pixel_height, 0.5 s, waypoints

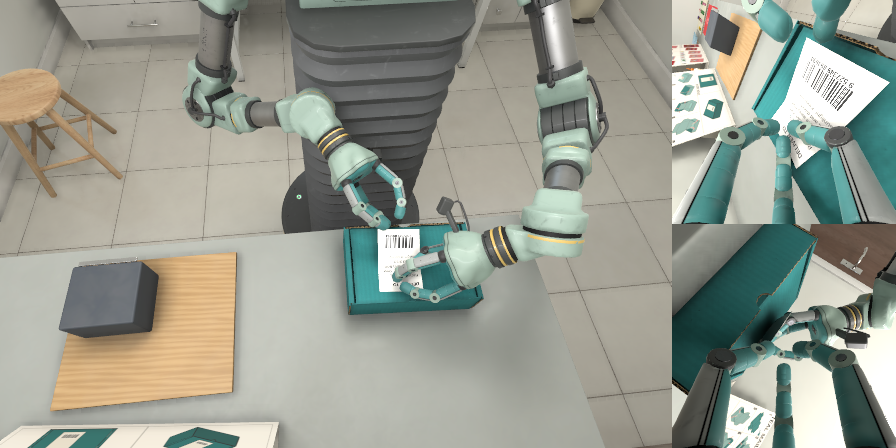R 97 575 311, 57 29 -77, 17 -96 -24, 24, tips 0 -20 146, 17 10 146, -17 10 147. L 125 610 212, -77 63 -8, 23 39 89, 11, tips 0 13 146, 12 -7 146, -11 -7 146. Base. Camera 697, 1 89 46, 100 -1 0

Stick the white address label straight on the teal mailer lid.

R385213122500501500501t500500500i500500500m500500500 L403278077501500498519t500515505i501500500m485497505 B500499500
